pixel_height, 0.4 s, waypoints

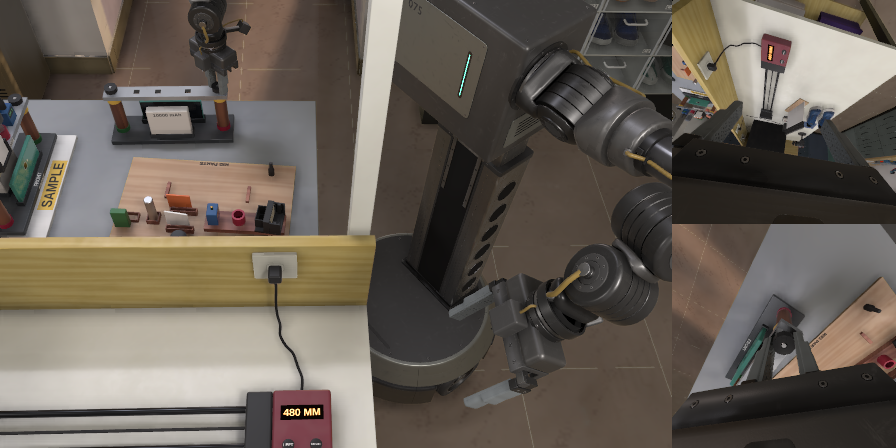R -242 1069 1174, 0 100 0, 77 0 -64, 28. L 198 757 346, -57 82 -3, 5 0 -100, 110. Base. Camera 1226, 3 81 59, 100 -4 0

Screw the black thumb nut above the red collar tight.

R217084157500452500493 L467354468 B500500500
